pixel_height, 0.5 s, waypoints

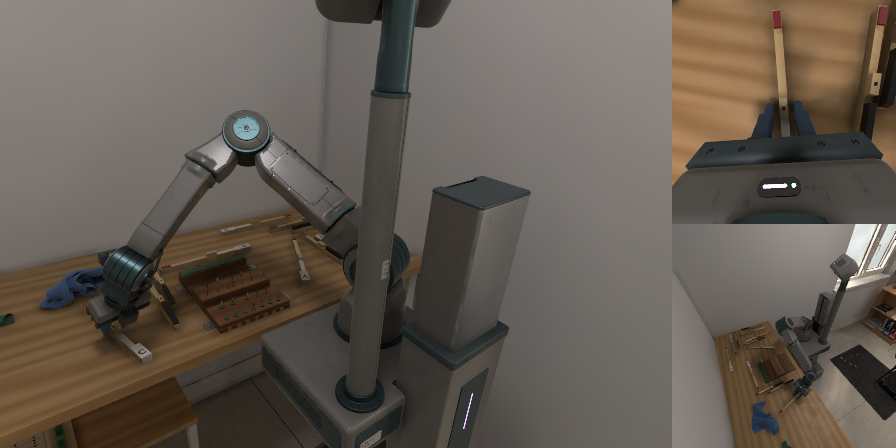R -459 615 758, -41 86 31, 62 1 78, 28. Base. Camera 649, 2 41 91, 100 -5 0

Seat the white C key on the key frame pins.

R113326030500499500472 B500500500
